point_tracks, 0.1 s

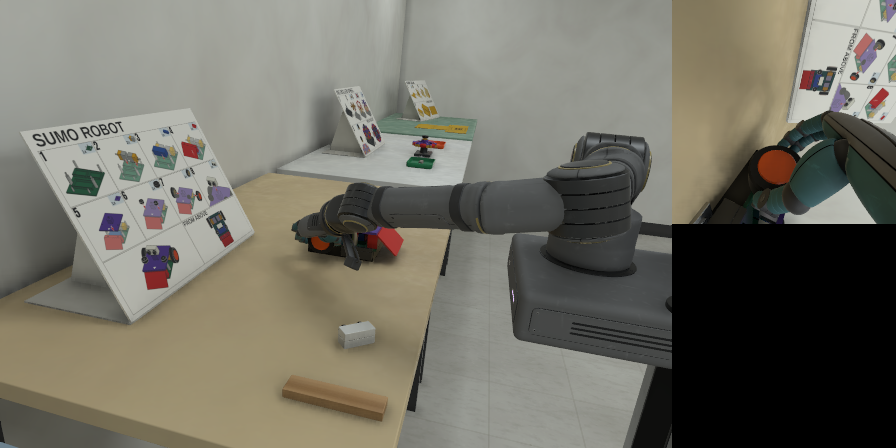R -29 31 952, 19 32 93, -96 -14 24, 49, tips 12 8 104, 18 70 105, 4 71 105. Base. Camera 378, 5 -95 -32
0: (305.1, 219.2, 0.840)
1: (337.2, 241.6, 0.944)
2: (303.3, 236.5, 0.960)
3: (0.012, 0.008, 0.104)
4: (0.018, 0.070, 0.105)
5: (0.004, 0.071, 0.105)
base: (0.000, 0.000, 0.000)

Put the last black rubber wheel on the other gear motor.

0: (306.0, 218.6, 0.844)
1: (334.2, 240.5, 0.949)
2: (307.7, 236.5, 0.962)
3: (0.014, 0.031, 0.101)
4: (0.017, 0.054, 0.103)
5: (0.004, 0.063, 0.104)
